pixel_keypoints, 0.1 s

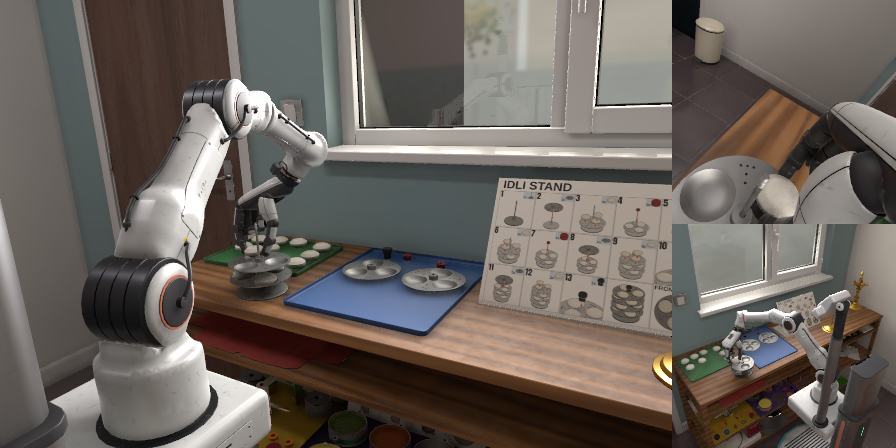R -211 61 1341, -4 100 7, -89 -7 46, 27, tips 22 33 176, 21 101 178, 9 62 94, -14 59 84, -31 58 76. Base. Camera 1312, -6 -97 -25

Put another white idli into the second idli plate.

R420465500427535499411532501t500499500i500502500m500500500r500500500l501500501 B500500500
